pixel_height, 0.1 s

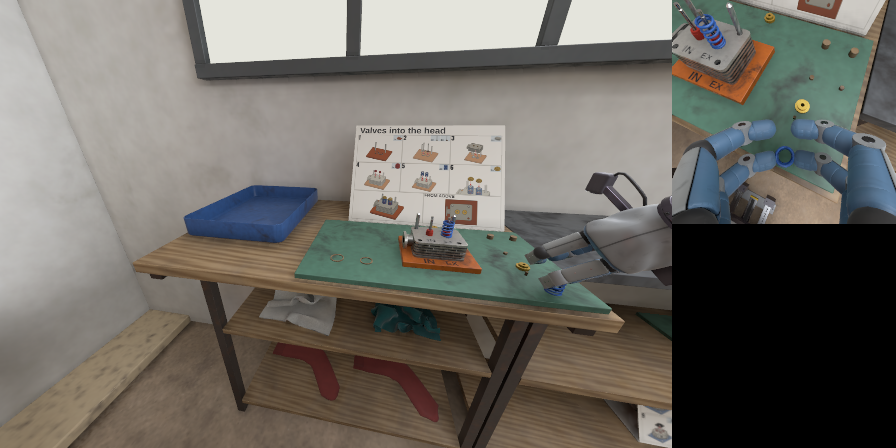R 342 211 302, -16 80 58, 97 1 25, 13, tips 19 -15 130, 18 15 130, -18 17 132, -18 -16 132. Base. Camera 261, 0 40 92, 100 0 0

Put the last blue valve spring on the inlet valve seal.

R536254071500493500500t500500500i500500500m500495498r500504498 B500500500
